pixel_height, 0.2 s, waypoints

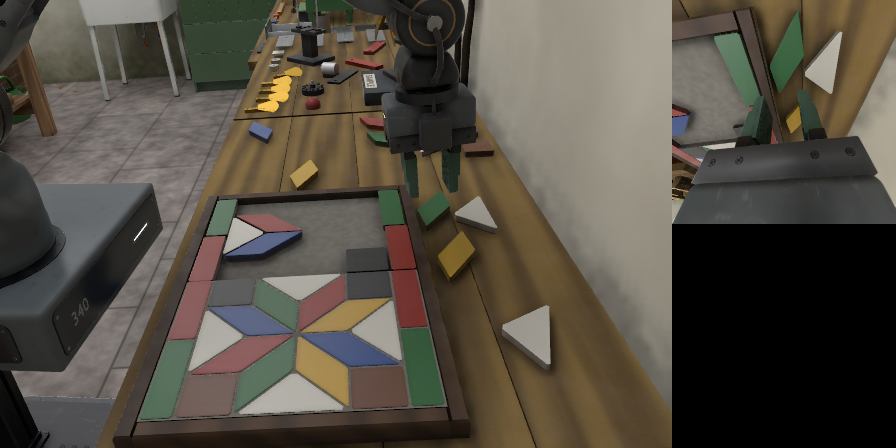R 94 307 626, 6 100 0, 100 -6 7, 35. Camera 365, -3 50 87, 100 6 0

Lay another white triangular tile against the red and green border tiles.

R438179056500500501500
